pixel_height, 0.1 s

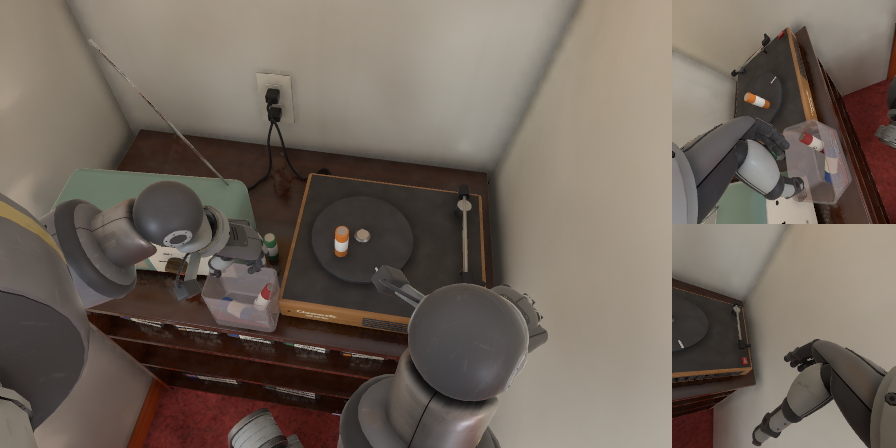R 161 449 163, 0 100 0, 81 0 59, 81, tips 13 -10 103, 18 89 104, 3 90 105, -11 90 102, -24 88 86. L -144 586 313, -32 95 6, -89 -28 -37, 39, tips 12 -14 104, 18 -66 105, 3 -65 106, -11 -66 102, -23 -68 92. Camera 741, 2 83 56, 100 -2 0

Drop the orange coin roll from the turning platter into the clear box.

R475334292 L247248182499500494515t500507500i500494500m500492500r500493500l501495500
